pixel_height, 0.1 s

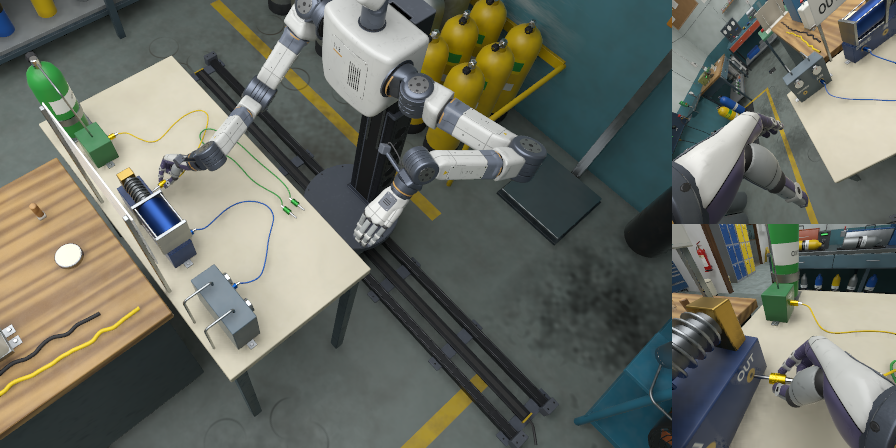R -464 1513 934, -48 77 -42, -65 0 76, 4, tips 15 34 125, 17 61 126, 7 45 63, -10 43 56, -22 42 51. L 179 1249 663, 0 100 0, 75 0 66, 96, tips 15 12 123, 21 -106 124, 4 -106 125, -13 -107 122, -28 -104 102. Base. Camera 1567, 6 88 47, 100 -6 0

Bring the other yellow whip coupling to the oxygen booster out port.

R162182055500500500496t503517494i501484495m500500500r500500500l501499501 L373223318 B500500500
